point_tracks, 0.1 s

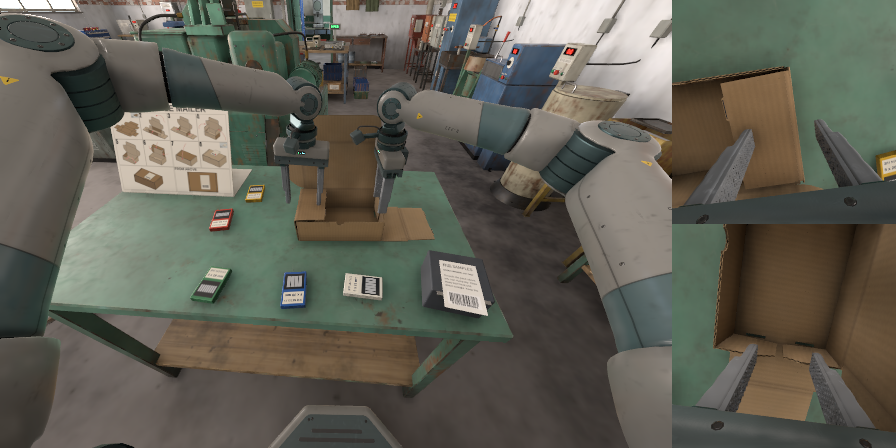R 129 -68 653, 0 72 69, -3 -69 72, 65. L -93 -72 643, -8 73 68, -100 -6 -5, 75. Base. Head 1 43. Camera 483, 0 -73 -69
0: (385.8, 162.4, 0.570)
1: (381.8, 209.2, 0.623)
2: (376.8, 191.2, 0.684)
10: (301.8, 159.4, 0.561)
11: (286.0, 196.7, 0.640)
12: (319.3, 198.9, 0.645)
base: (0.000, 0.000, 0.000)
head: (0.016, 0.754)

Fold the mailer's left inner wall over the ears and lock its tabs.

0: (385.3, 167.1, 0.580)
1: (381.7, 213.1, 0.631)
2: (376.7, 195.1, 0.694)
10: (292.7, 163.3, 0.569)
11: (284.1, 202.0, 0.654)
12: (319.7, 199.4, 0.648)
